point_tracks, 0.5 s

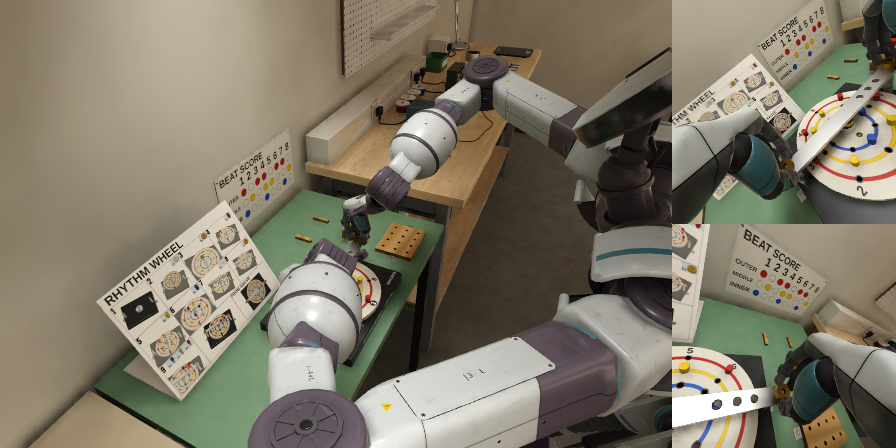R 63 37 1269, 5 79 61, -46 -52 72, 17, tips 13 41 152, 36 76 154, 9 80 155. L -78 202 1058, 2 80 60, 73 40 -56, 15, tips 30 -40 153, 34 -80 156, 8 -71 154. Base. Camera 923, -4 -80 -60
0: (356.2, 201.5, 1.196)
1: (360.1, 239.4, 1.256)
2: (353.8, 232.4, 1.282)
3: (0.013, 0.041, 0.152)
4: (0.036, 0.076, 0.154)
5: (0.009, 0.080, 0.155)
10: (298.9, 270.3, 0.987)
11: (307.7, 310.9, 1.048)
12: (297.5, 303.5, 1.068)
13: (0.030, -0.040, 0.153)
14: (0.034, -0.080, 0.156)
15: (0.008, -0.071, 0.154)
base: (0.000, 0.000, 0.000)

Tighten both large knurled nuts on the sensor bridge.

0: (356.8, 201.1, 1.197)
1: (362.3, 240.8, 1.249)
2: (353.0, 230.3, 1.289)
3: (0.018, 0.029, 0.153)
4: (0.035, 0.087, 0.155)
5: (0.009, 0.089, 0.155)
10: (300.0, 269.3, 0.988)
11: (311.6, 312.2, 1.044)
12: (296.0, 300.6, 1.075)
13: (0.024, -0.028, 0.153)
14: (0.034, -0.089, 0.155)
15: (0.009, -0.088, 0.154)
